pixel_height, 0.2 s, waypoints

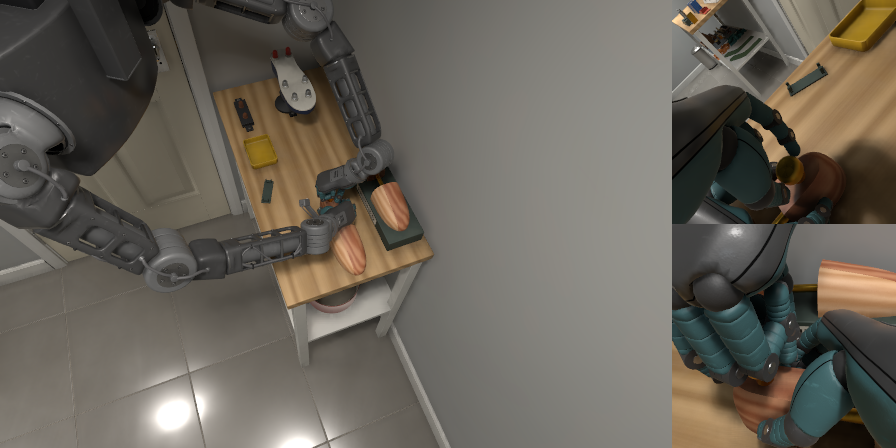R 33 1075 672, -24 74 62, 93 -1 36, 46, tips 16 12 124, 21 72 125, 4 74 125, -12 74 121. L 25 1026 679, 0 100 1, 100 0 3, 10, tips 2 -29 124, 28 -64 125, 7 -44 70, -10 -42 61. Base. Camera 1108, 3 87 50, 100 -4 0

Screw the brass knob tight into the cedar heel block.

R332206032500500500485t500524496i500488497m501493498r499498500 L329194082500500500508t515506500i486495500m500500500r500500500 B500500500
